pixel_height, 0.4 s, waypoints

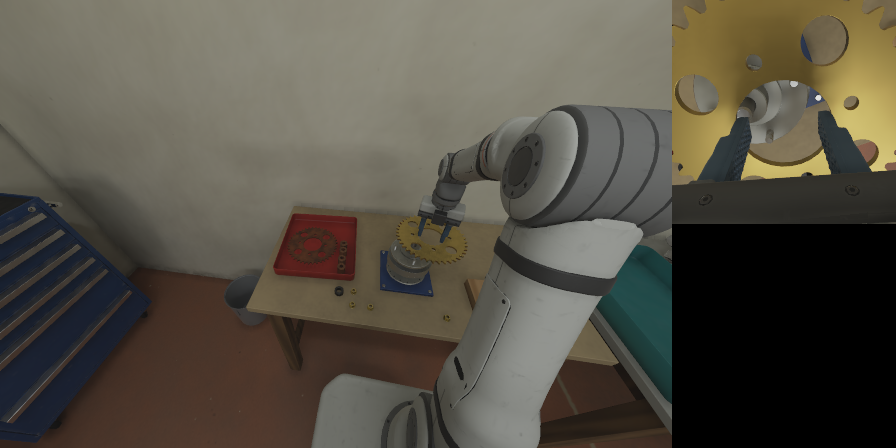R 293 487 489, 1 100 0, 90 -1 -44, 55. Base. Head 10 42. Camera 703, 0 67 74, 100 0 0

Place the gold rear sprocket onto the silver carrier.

R415237186501499500515 B500500500 E499500
